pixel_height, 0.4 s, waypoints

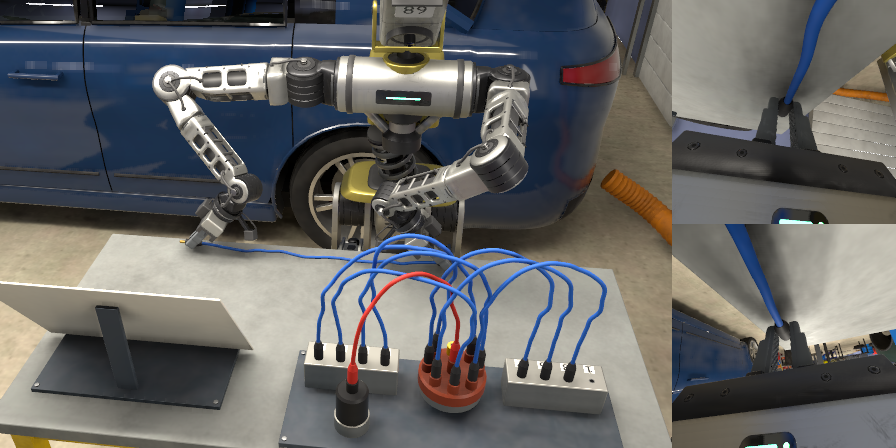R -342 945 1290, -66 75 10, -15 0 -99, 15. L 246 945 1205, 65 75 -9, 13 0 99, 15. Base. Camera 970, 0 57 82, 100 0 0

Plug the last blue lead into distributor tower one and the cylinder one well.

R219227097490533467485 L475248097501473534485 B500500500
